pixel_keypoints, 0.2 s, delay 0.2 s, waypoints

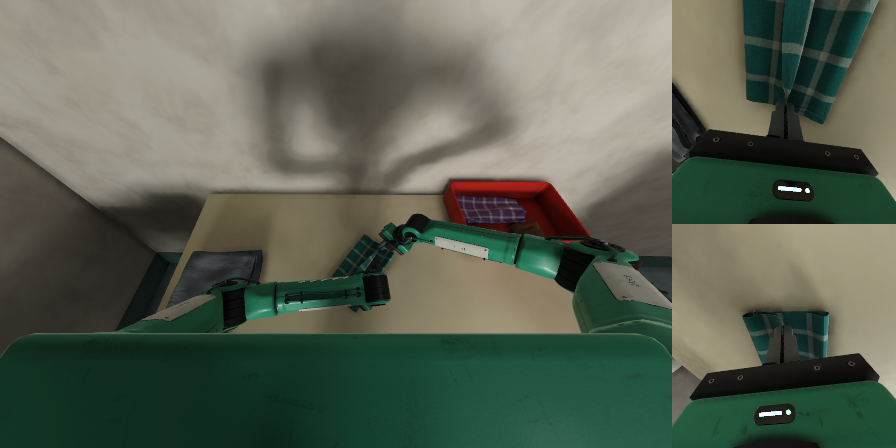R 180 85 887, -33 34 88, 73 68 1, 2. L 34 241 777, -33 35 88, 73 68 0, 2. Base. Head 0 54. Camera 816, 0 -58 -82

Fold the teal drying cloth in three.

R563520504544531504546534504 L525600504511606504509603504 B500499500 E499500
